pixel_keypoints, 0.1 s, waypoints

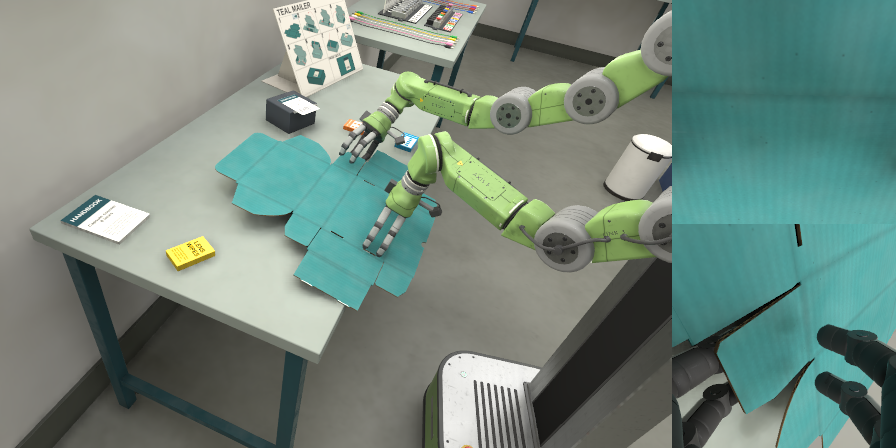R 40 -183 1236, -64 77 -1, -18 -16 -97, 44, tips 18 -30 147, 18 30 147, -18 30 147, -18 -29 147. L 117 10 1101, -37 63 68, -37 57 -73, 126, tips 18 96 131, 18 -95 133, -18 -92 135, -18 94 134. Base. Camera 1506, 13 -75 -65

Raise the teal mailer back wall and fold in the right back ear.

R540352500514406497511396504t500500499i500500499m500500499r500500499 L568462505536537504553486504t500496503i500505504m500503502r500496503 B500500500
